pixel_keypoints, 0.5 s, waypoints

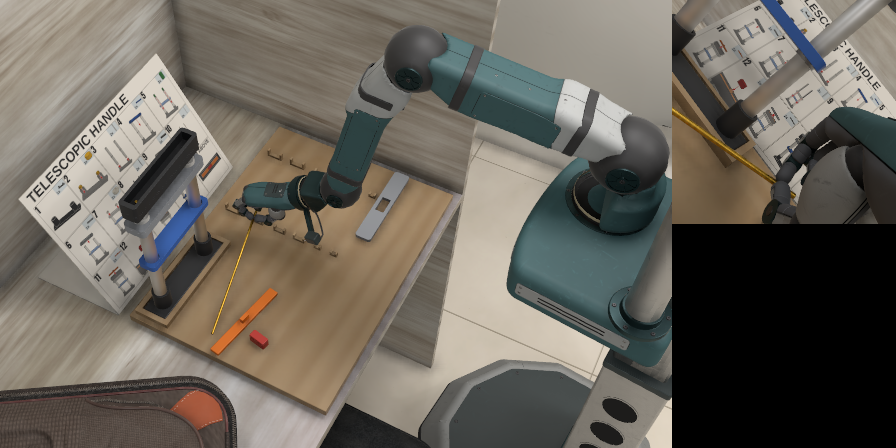R -165 -12 1764, -33 42 85, -91 -39 -16, 0, tips 18 37 106, 19 52 108, 6 44 65. Base. Camera 1456, 1 -62 -79

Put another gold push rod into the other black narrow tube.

R432446446406451450397448446t501503499i501497499m500500500 B500500500
